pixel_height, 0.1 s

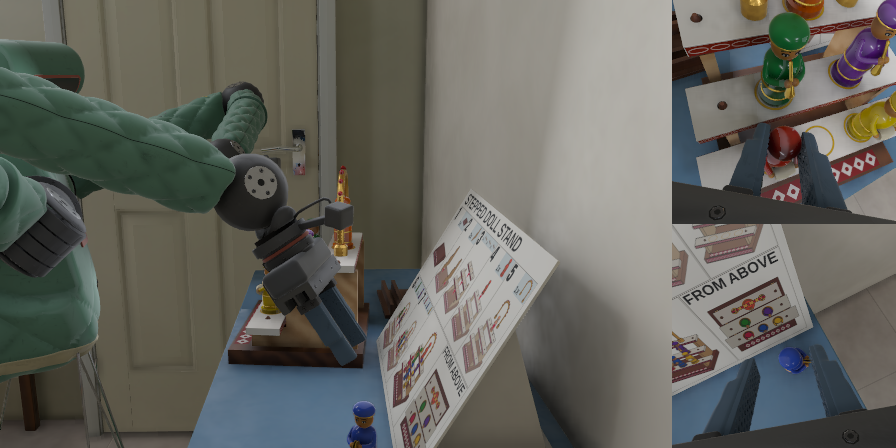R 13 302 708, 54 83 -13, -24 0 -97, 44. L -104 313 1191, 56 73 -40, -58 0 -82, 25. Camera 468, 0 22 98, 100 1 0

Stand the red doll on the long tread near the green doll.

R349342166 L281245156500500500519
